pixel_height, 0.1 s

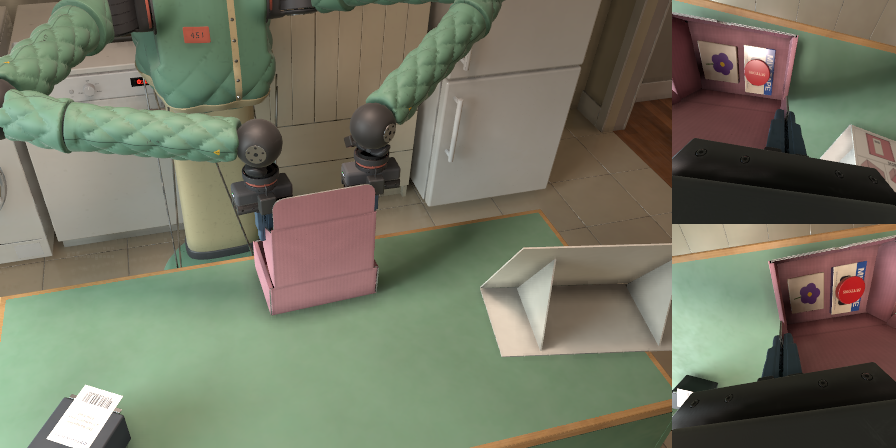R -118 906 1011, 2 100 -7, 93 0 36, 2. L 94 906 1077, 2 100 -7, 97 -1 22, 2. Base. Camera 1092, 2 66 75, 100 -3 0

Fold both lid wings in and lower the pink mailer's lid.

R265229175482514492498 L362211175480486496498 B500500500
